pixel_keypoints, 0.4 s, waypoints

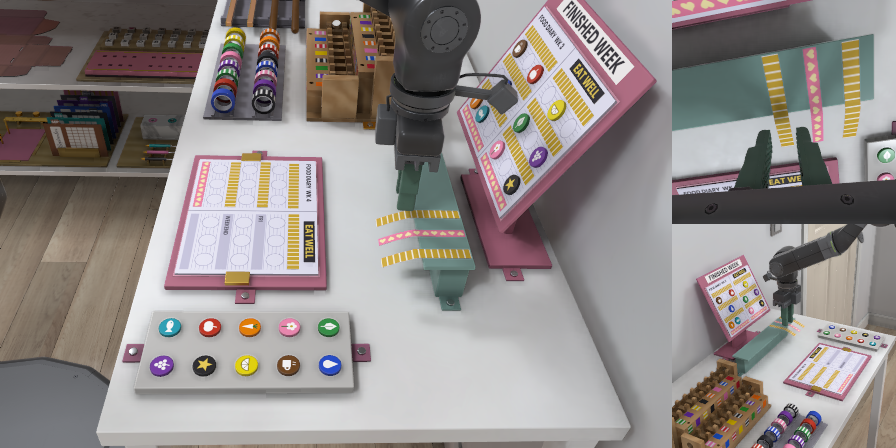R 86 -38 746, -5 75 66, -4 66 -75, 22. Camera 564, 5 -75 -66

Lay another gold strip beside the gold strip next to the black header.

R585325502569436502573468502
